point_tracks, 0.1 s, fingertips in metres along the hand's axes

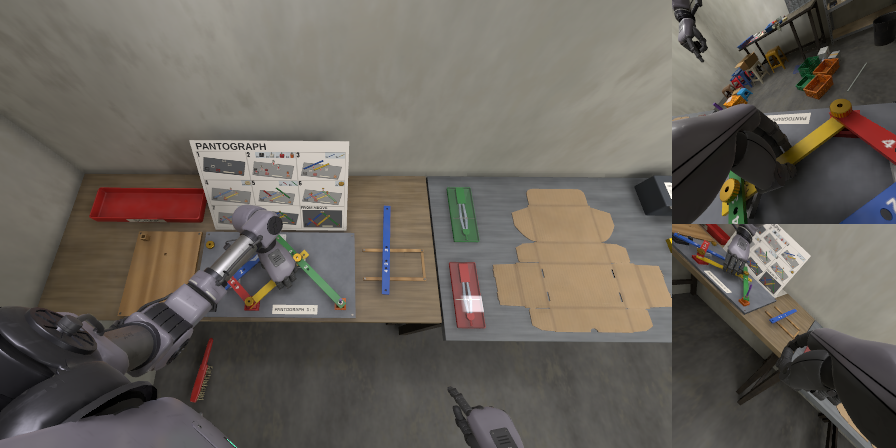R 273 418 664, 0 38 93, -18 -91 37, 0, tips 33 78 95, 26 110 121, 5 40 64, -11 37 59, -27 36 54. L -171 158 924, -7 43 90, -63 -72 29, 15, tips 15 -33 124, 22 -64 125, 5 -63 124, -12 -61 122, -30 -58 109. Base. Head 35 68. Camera 939, 0 -38 -93
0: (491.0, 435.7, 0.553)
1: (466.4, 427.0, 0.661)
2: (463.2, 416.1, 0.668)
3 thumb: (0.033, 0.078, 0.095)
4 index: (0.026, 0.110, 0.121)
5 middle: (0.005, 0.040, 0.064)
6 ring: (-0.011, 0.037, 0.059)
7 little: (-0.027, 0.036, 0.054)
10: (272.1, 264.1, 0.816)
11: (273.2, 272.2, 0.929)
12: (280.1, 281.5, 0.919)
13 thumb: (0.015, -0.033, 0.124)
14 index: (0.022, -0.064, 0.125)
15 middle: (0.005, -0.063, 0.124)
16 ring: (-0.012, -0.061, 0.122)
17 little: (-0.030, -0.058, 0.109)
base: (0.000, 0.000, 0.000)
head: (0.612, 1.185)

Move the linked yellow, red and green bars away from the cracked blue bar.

0: (491.2, 435.7, 0.553)
1: (466.6, 427.0, 0.660)
2: (463.5, 416.1, 0.668)
3 thumb: (0.033, 0.078, 0.094)
5 middle: (0.005, 0.040, 0.065)
10: (272.1, 263.7, 0.811)
11: (274.6, 273.7, 0.923)
12: (278.7, 279.2, 0.917)
13 thumb: (0.022, -0.079, 0.095)
14 index: (0.019, -0.033, 0.110)
15 middle: (0.005, -0.050, 0.118)
16 ring: (-0.011, -0.053, 0.119)
17 little: (-0.030, -0.059, 0.109)
